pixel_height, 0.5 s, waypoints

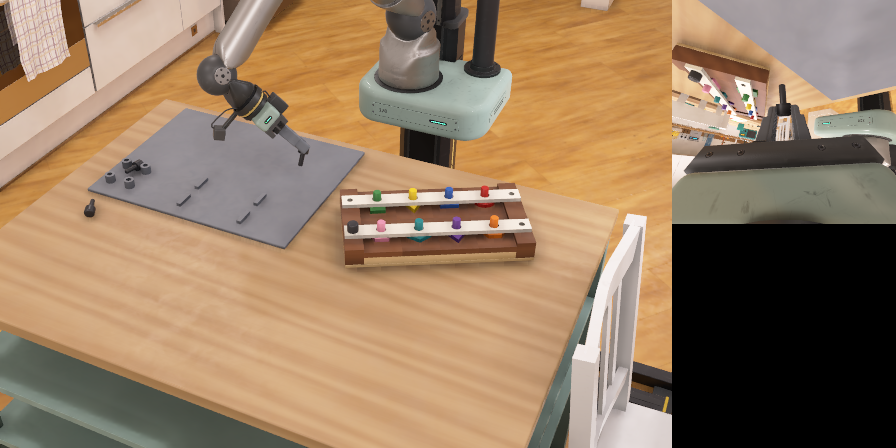R -85 967 1552, 69 72 3, -29 23 93, 20. Camera 1098, -1 60 80, 100 1 0

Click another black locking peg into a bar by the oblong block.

R337167122528509475481
